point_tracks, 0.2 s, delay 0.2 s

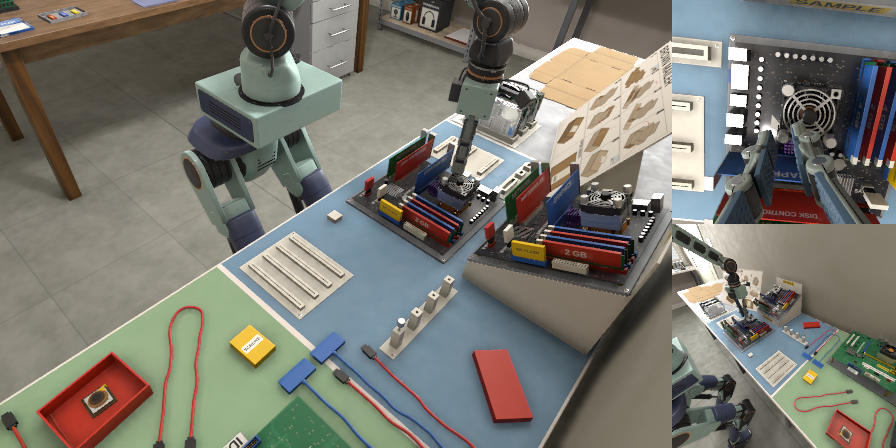R 255 -130 920, -4 72 69, -37 63 -68, 18. Base. Camera 630, 5 -73 -69
0: (474.5, 106.2, 0.837)
1: (461.3, 154.3, 0.933)
2: (457.9, 164.3, 0.907)
base: (0.000, 0.000, 0.000)

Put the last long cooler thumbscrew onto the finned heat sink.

0: (470.6, 114.5, 0.775)
1: (451.8, 164.5, 0.872)
2: (458.1, 176.6, 0.844)
